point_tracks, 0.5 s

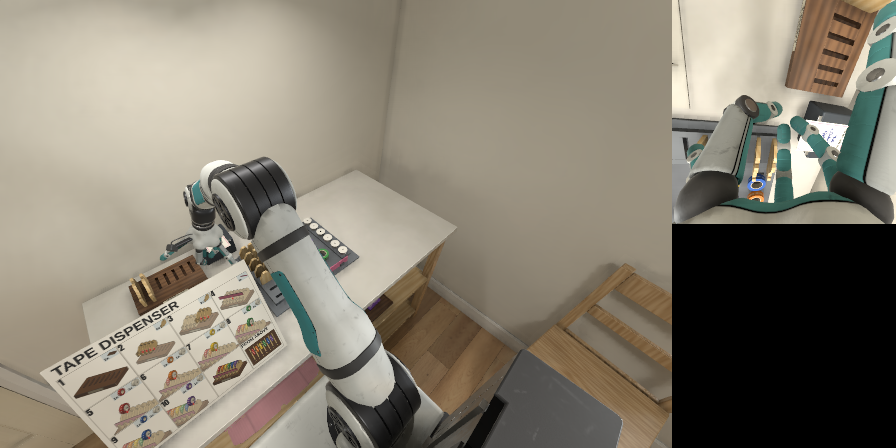R -425 109 888, -26 72 64, -1 -67 75, 18, tips 0 -17 146, 112 -36 130, 9 14 147, -10 14 147, -113 -37 129. Base. Camera 1599, 0 -74 -68
0: (203.0, 230.5, 0.811)
1: (203.0, 260.8, 0.874)
2: (207.0, 252.0, 0.902)
3: (0.000, -0.017, 0.146)
4: (0.112, -0.036, 0.130)
5: (0.009, 0.014, 0.147)
6: (-0.010, 0.014, 0.147)
7: (-0.113, -0.037, 0.129)
base: (0.000, 0.000, 0.000)

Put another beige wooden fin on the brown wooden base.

0: (253.2, 223.2, 0.836)
1: (253.2, 256.0, 0.890)
2: (249.3, 248.8, 0.914)
4: (0.112, -0.036, 0.129)
5: (0.009, 0.013, 0.146)
7: (-0.113, -0.036, 0.129)
